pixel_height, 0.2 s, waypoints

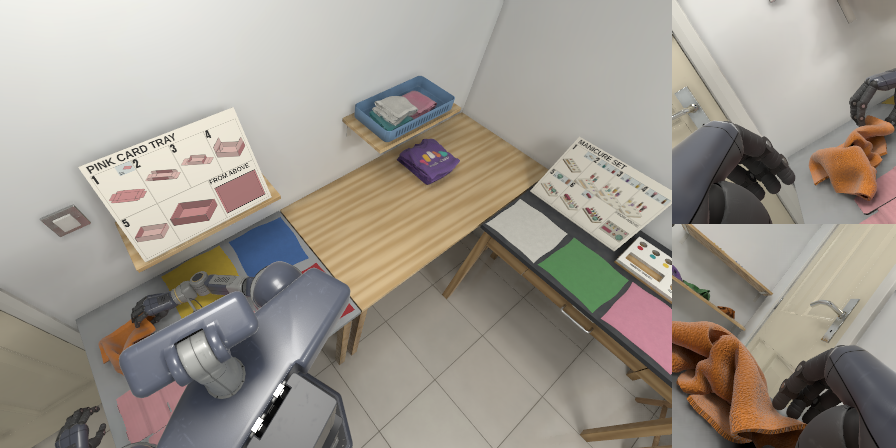R -650 1193 411, -63 70 -35, -61 -72 -34, 31, tips 15 24 124, 21 70 125, 4 70 125, -12 71 121, -27 73 110. L -644 1105 105, -16 81 57, 44 57 -69, 35, tips 15 -22 124, 21 -72 125, 4 -72 125, -13 -73 122, -28 -75 109. Base. Camera 1225, 2 81 58, 100 -2 0

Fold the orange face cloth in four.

R144320032500498500501t500500500i500500500m500500500r500500500l500500500 L097419120500500500501t500500500i500500500m500500500r500500500l501500500 B500500500
